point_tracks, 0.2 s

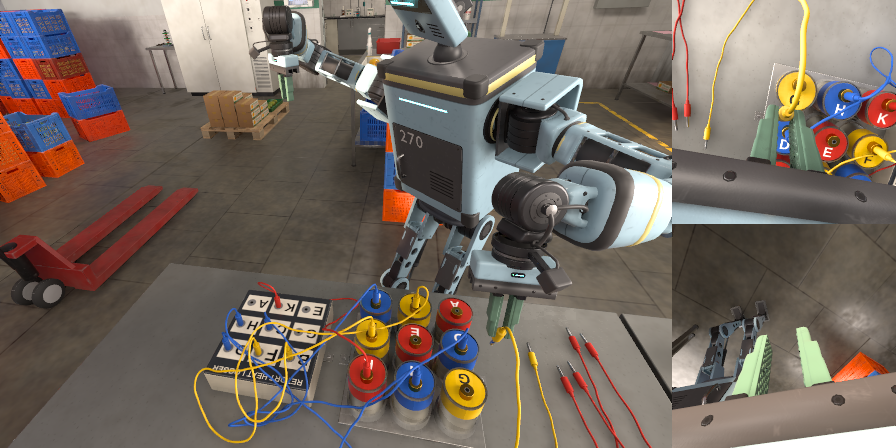R -156 -413 1059, 4 81 58, -57 -46 68, 26. L 258 164 518, -2 94 34, -98 -8 18, 12. Base. Camera 710, -4 -81 -58
0: (281.4, 53.5, 0.989)
1: (290.0, 96.3, 1.043)
2: (283.2, 93.6, 1.075)
10: (513.9, 258.1, 0.478)
11: (487.8, 325.5, 0.521)
12: (509.6, 328.3, 0.515)
base: (0.000, 0.000, 0.000)

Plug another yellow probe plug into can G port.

0: (281.4, 53.4, 0.989)
1: (290.0, 96.2, 1.043)
2: (283.3, 93.5, 1.074)
10: (493.0, 276.2, 0.508)
11: (476.5, 347.7, 0.526)
12: (489.8, 349.7, 0.523)
